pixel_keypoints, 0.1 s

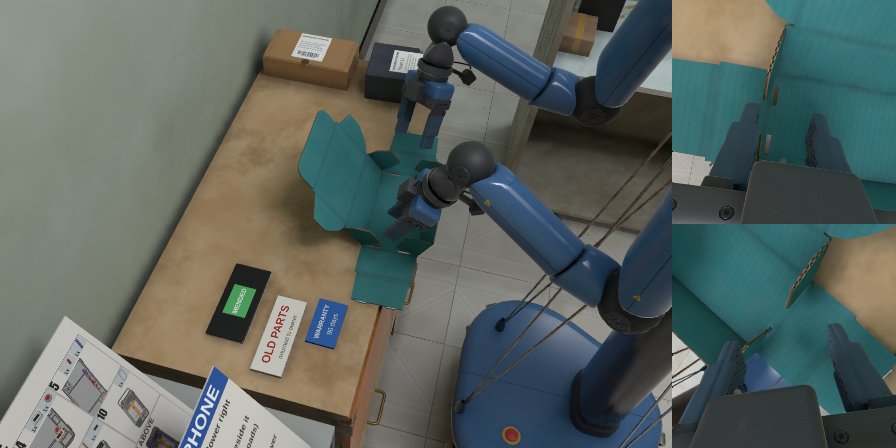R 161 -183 1329, -22 85 47, -57 -51 65, 68. L 109 -2 1202, -47 41 78, 24 -79 57, 40. Base. Camera 1040, 1 -60 -80

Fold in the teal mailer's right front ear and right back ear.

R593288492594384500558355493 L589474513554497511548535510 B500500500
